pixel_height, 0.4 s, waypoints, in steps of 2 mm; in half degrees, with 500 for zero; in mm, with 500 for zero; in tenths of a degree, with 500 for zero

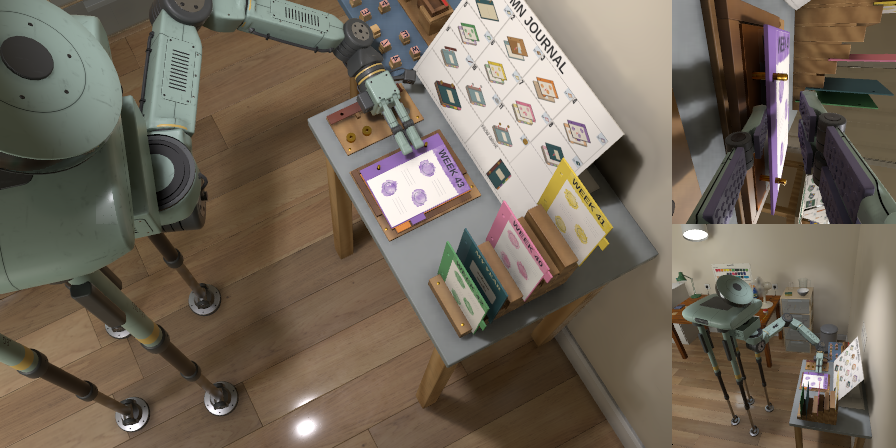R 100 1375 714, 45 24 -86, 11 -97 -21, 26. Base. Camera 2198, -3 93 37, 100 3 0

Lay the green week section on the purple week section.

R400130427506502482492 B500500500
